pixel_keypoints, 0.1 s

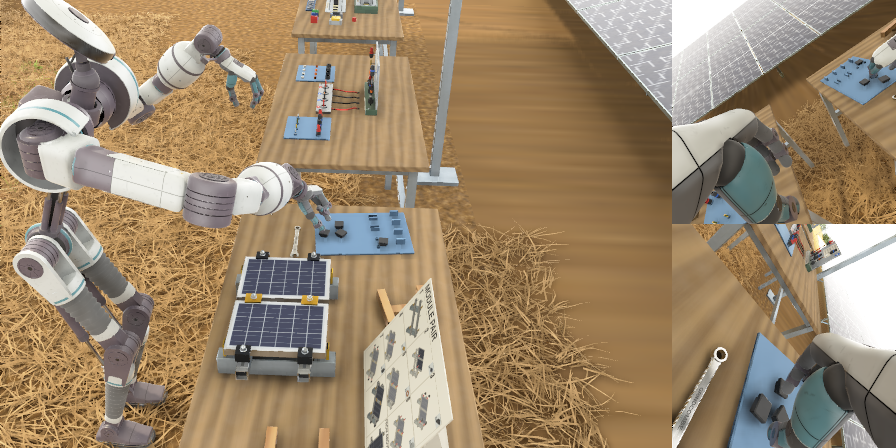R -39 -9 2082, 46 80 37, 29 -54 79, 25, tips 21 26 153, 22 90 155, 9 54 93. L -336 -447 2313, -2 82 57, -100 -3 1, 40, tips 21 -28 153, 33 -89 155, 9 -88 155. Base. Camera 1232, 2 -83 -56

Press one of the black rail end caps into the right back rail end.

R470459506484510504489496507t500501500i500500500m500500500 L406271500402317500415318500t500500500i500500500
